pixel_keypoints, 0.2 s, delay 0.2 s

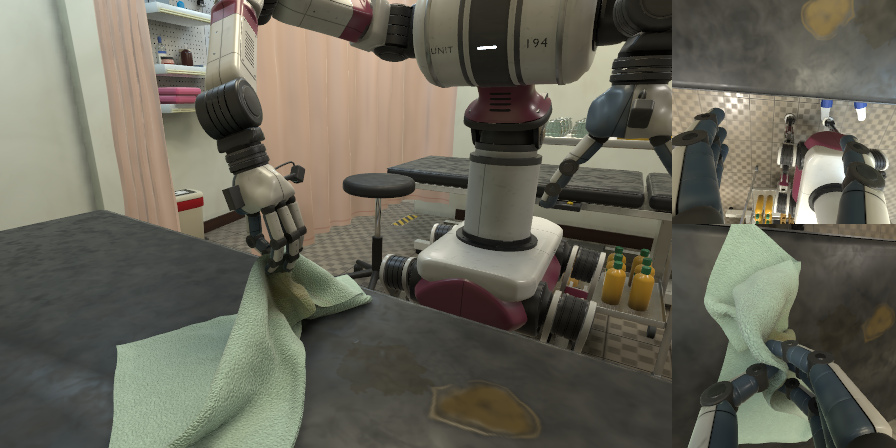R -79 56 609, 31 93 19, 76 -12 -63, 0, tips 0 -14 140, 23 -11 141, 0 4 148, -23 -11 141. L 357 -25 511, 1 95 30, -81 -17 56, 126, tips 0 76 145, 23 -74 147, 0 -74 147, -23 -74 147. Camera 908, -1 -95 -30

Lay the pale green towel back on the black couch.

R393422558416525566424524568t500511495i500497498m500481491r500498498 L795326501
